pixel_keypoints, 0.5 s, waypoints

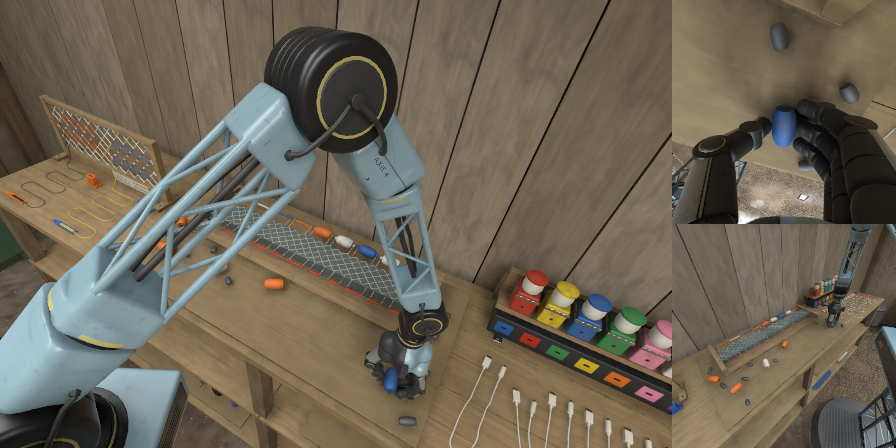R 136 368 875, -11 75 65, 97 24 -11, 32, tips 0 -29 176, 30 25 178, 0 26 178, -30 25 178. Base. Camera 878, 7 -76 -65

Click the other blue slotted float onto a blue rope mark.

R568684493550721492562726495t500537482i500479493m500476491r500479493 B500500500
